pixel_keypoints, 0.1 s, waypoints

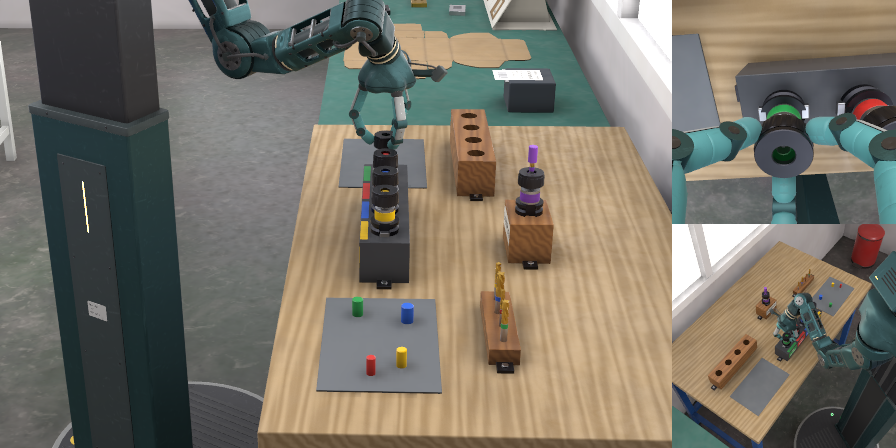R 89 -155 1995, 0 91 42, -60 34 -73, 37, tips 0 -27 151, 23 13 152, -24 14 152. Base. Camera 849, -1 -91 -42

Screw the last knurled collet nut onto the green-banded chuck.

R550272500559366492537371507t500512495i482490491m518489491 B500500500
